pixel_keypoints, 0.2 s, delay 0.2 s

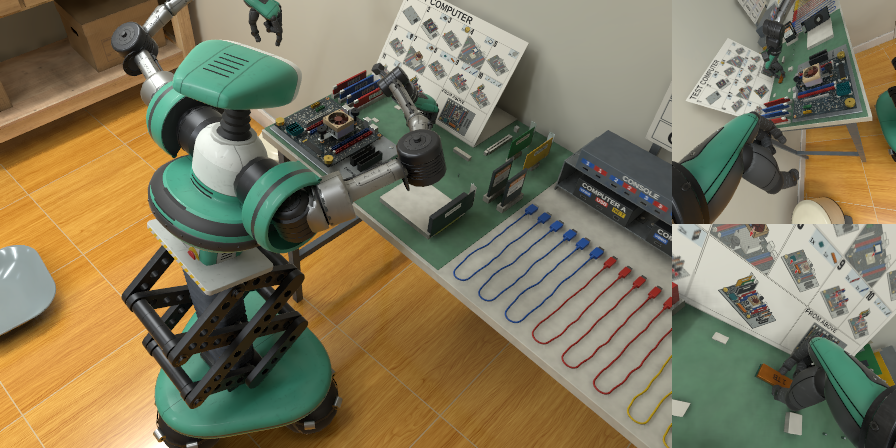R 231 -277 1733, 2 67 74, 87 -38 32, 8, tips 15 29 124, 16 61 126, 6 44 71, -10 40 62, -21 39 56. L -194 -524 1751, 1 68 74, -94 -25 23, 28, tips 15 -17 124, 15 -77 126, 7 -43 74, -10 -40 66, -21 -39 59. Base. Camera 1964, -1 -67 -74

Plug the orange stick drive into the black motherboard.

R584298498577352499584349497t501513497i502489497m500500496r500500496l500501497 L428165500t500501500i500499500m500500500r500500500l499500500
